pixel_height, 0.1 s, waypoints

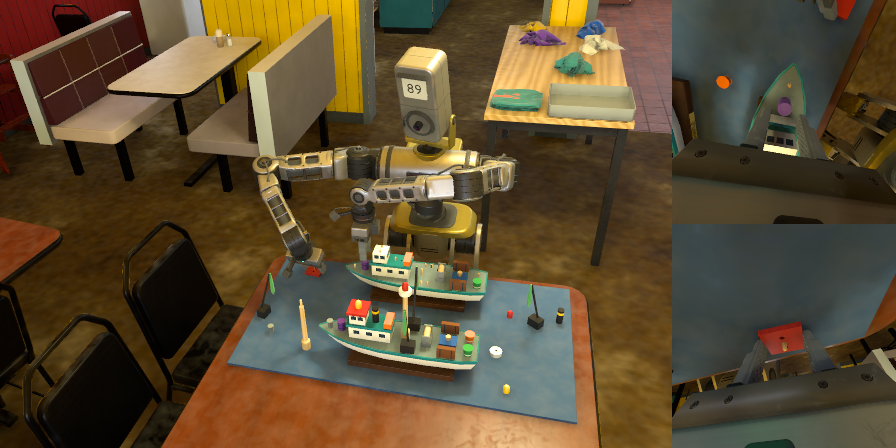R -147 1187 1567, 20 87 45, -92 0 40, 51. L 19 1064 1470, 0 100 0, 27 0 96, 36. Base. Camera 1212, -4 55 84, 100 6 0

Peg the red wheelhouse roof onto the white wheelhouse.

R314265034500499500490 L368239198500499499500 B500500500
